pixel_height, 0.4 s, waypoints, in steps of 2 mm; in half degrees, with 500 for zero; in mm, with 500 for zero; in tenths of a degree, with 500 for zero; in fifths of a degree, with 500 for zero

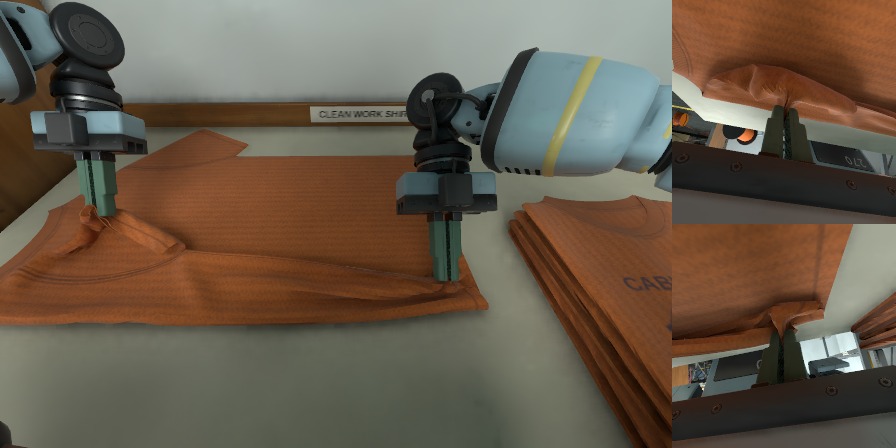R 138 282 192, 1 65 -76, 100 0 1, 3. L -323 247 272, 0 78 -62, 100 0 0, 4. Base. Head 9 46. Camera 1145, 0 72 70, 100 0 0

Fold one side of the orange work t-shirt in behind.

R441270426492500500497 L124212432491500500497 B500500500
